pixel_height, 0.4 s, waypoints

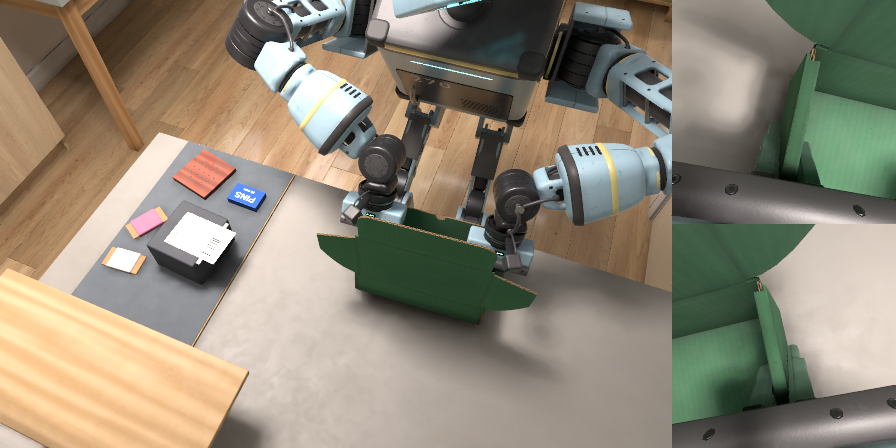R 18 907 540, -15 90 -40, -94 0 34, 10. L 235 918 464, -13 92 -37, -94 0 33, 9. Base. Camera 941, -4 83 56, 100 5 0

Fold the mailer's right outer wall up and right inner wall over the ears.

R366265000501500500498 L482298000498500501498 B500500500
